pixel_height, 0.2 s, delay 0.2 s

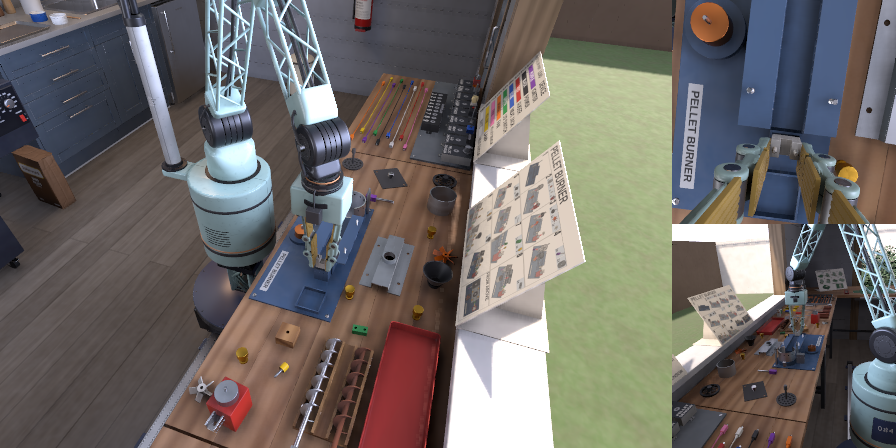R -12 736 693, 0 100 1, 95 0 -31, 31. Base. Camera 823, 2 66 75, 100 -3 0

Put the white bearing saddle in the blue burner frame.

R320259083500499500469 B500500500
